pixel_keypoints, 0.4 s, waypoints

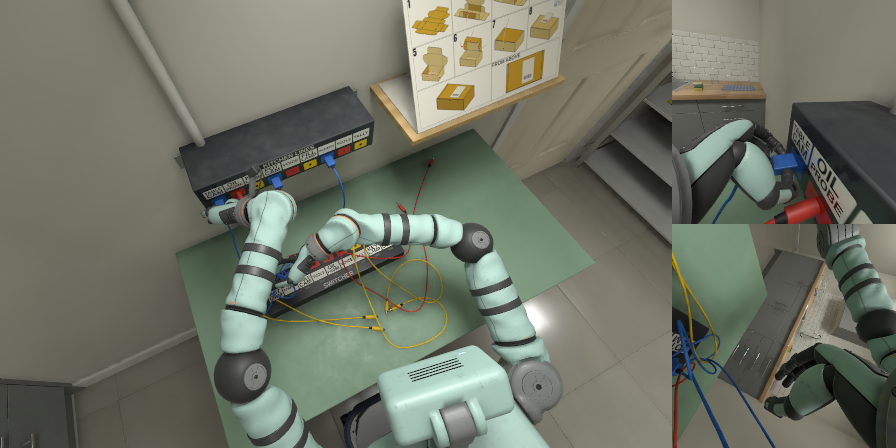R -144 111 803, -82 5 57, -25 86 -44, 23, tips 12 21 105, 18 57 105, 3 57 105. L -268 -44 780, -35 -29 89, 88 -44 20, 8, tips 10 -25 91, 15 -52 94, 5 -38 52. Base. Camera 1806, -3 -47 -88

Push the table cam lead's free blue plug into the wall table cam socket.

R478569503444548510434588495t501472500i496529499m501480469 L386488506389464504380470506t507475484i507529477m500500500 B500500500
